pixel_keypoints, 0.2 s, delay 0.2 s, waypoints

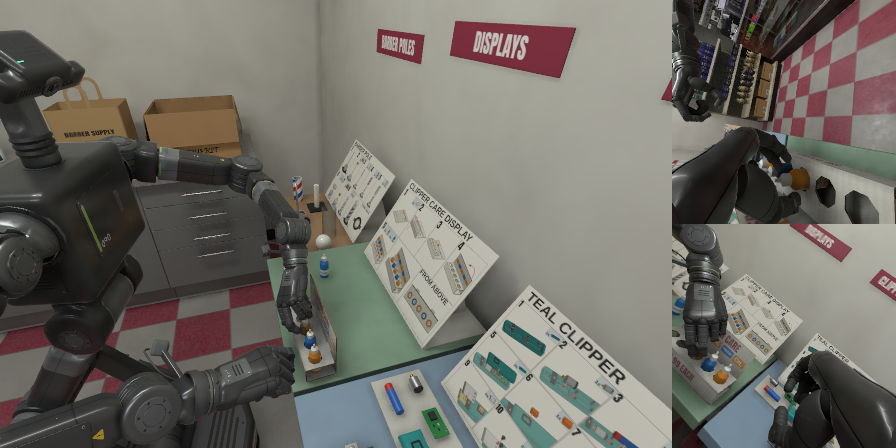R -99 277 604, 39 61 70, 74 -65 16, 9, tips 18 30 107, 18 64 107, 6 44 74, -10 40 66, -21 39 60. L -80 239 844, 42 85 32, 39 -48 78, 36, tips 15 -22 124, 24 -76 126, 6 -71 125, -10 -40 65, -22 -39 57. Base. Camera 729, 0 -84 -54

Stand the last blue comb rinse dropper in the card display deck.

R404698501438739501448724499t500501500i500500500m500500499r500500500l499501499 L439542528467588529455612524t500502500i499502500m500498500r500500500l501500502 B500499500
